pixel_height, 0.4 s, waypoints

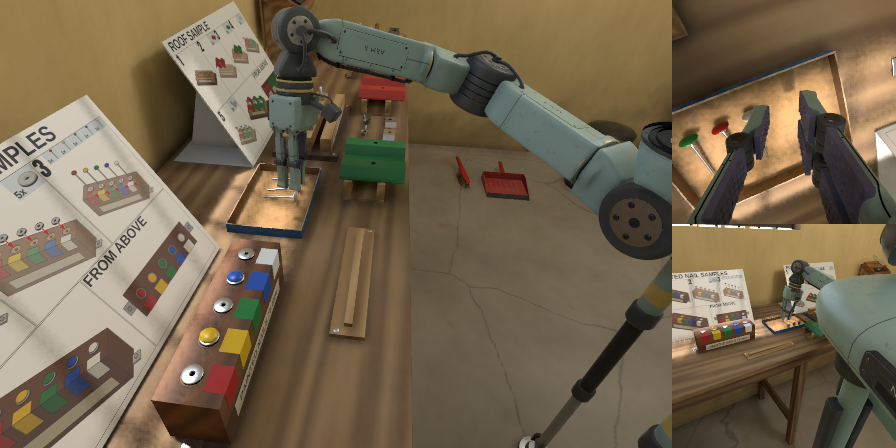R -73 400 643, -4 97 -23, -43 -22 -87, 24. Base. Camera 479, 1 62 78, 100 -1 0

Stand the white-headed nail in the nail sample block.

R297183047531469512500 B500500500
